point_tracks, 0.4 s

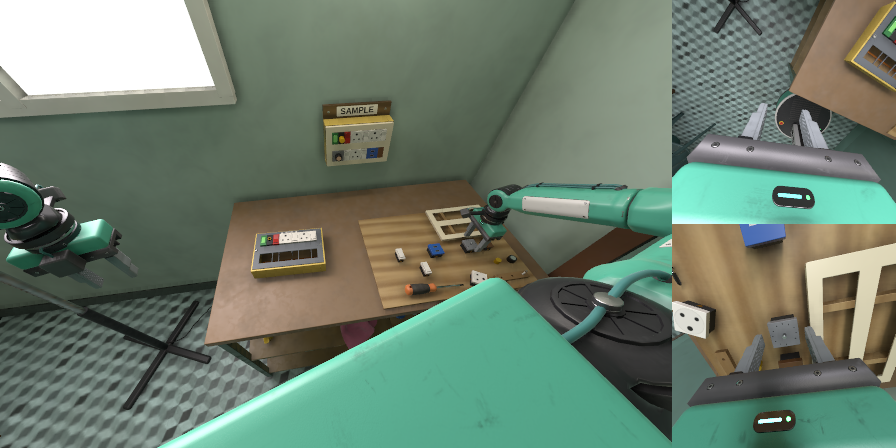R 499 62 814, 0 66 75, -15 -74 65, 60. L -434 101 438, -1 66 75, 92 -30 27, 48. Base. Head -24 49. Camera 713, 0 -66 -75
0: (489.5, 217.6, 0.723)
1: (478.5, 249.1, 0.787)
2: (466.4, 231.5, 0.840)
10: (55.9, 236.8, 0.348)
11: (133.1, 268.5, 0.447)
12: (91.6, 281.1, 0.429)
base: (0.000, 0.000, 0.000)
head: (-0.420, 0.848)

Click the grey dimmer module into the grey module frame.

0: (487.7, 220.4, 0.734)
1: (477.1, 251.2, 0.798)
2: (465.2, 233.7, 0.850)
10: (55.7, 236.9, 0.348)
11: (133.0, 268.6, 0.447)
12: (91.6, 281.2, 0.429)
head: (-0.418, 0.849)
